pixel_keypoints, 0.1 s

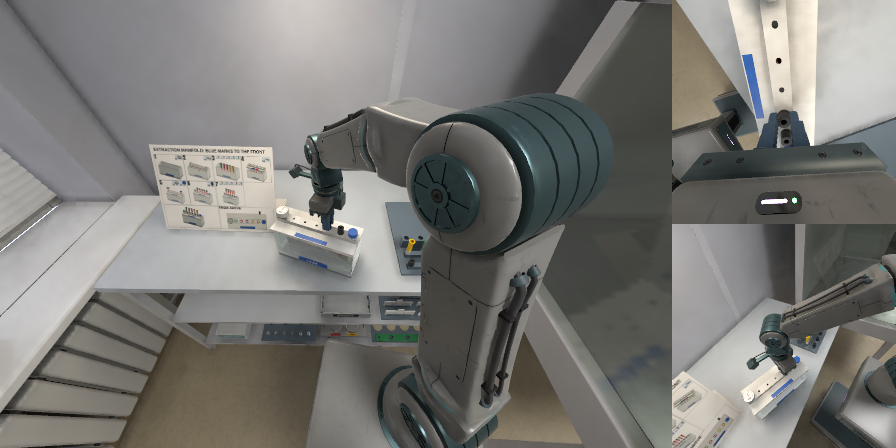R -22 -3 633, 0 68 74, 37 -68 63, 17. Base. Camera 641, 0 -68 -74

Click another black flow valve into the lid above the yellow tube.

R490451511490504518493497501 B500500500
